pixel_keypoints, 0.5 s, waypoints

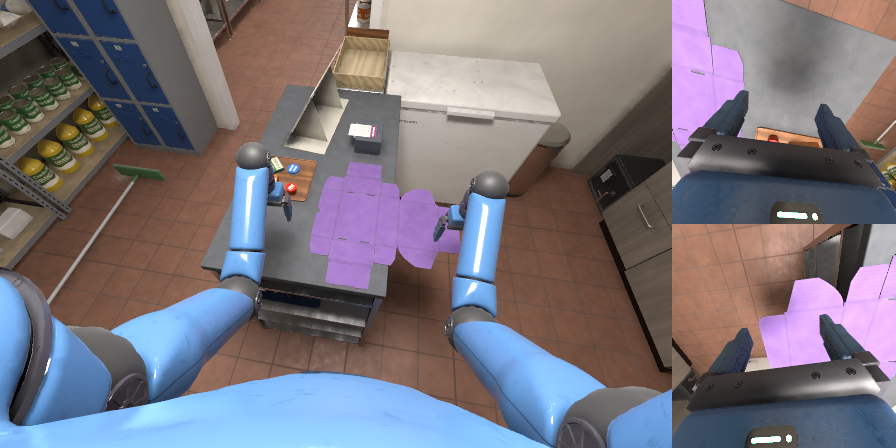R 348 39 826, 0 55 83, -99 -8 6, 94. L -192 -30 841, 0 55 83, -99 -8 6, 94. Base. Camera 857, 0 -55 -84

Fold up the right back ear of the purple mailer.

R633483500 L427445500 B511579436
